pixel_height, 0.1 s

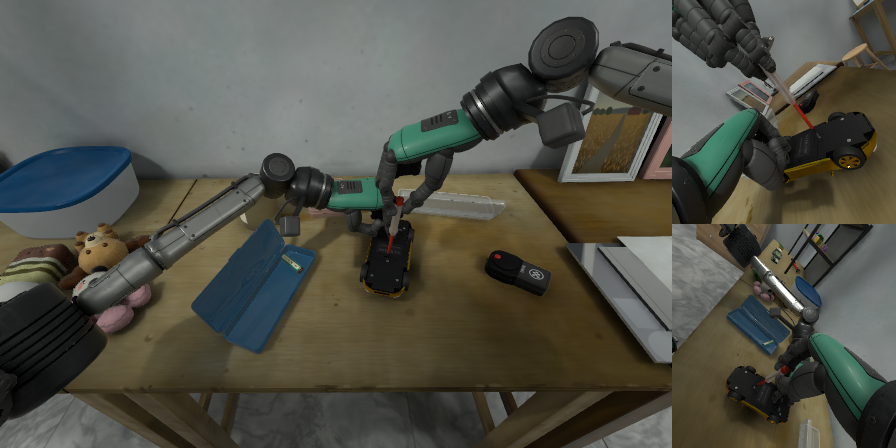R 84 255 324, -11 99 3, -97 -12 20, 0, tips 14 39 123, 23 57 126, 6 50 124, -10 43 56, -22 41 51. L 86 369 388, 49 87 3, -87 49 -2, 0, tips 21 -44 80, 17 -51 125, 6 -43 74, -10 -40 66, -23 -39 60. Base. Head 5 25. Camera 420, -2 66 75, 100 2 0

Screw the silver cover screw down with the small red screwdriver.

R391203161493501488500t500514495i497485494m501500500r500500500l501499501 L387236041499500501500t500500500i499499500m500499500r500501500l500501501 E499500
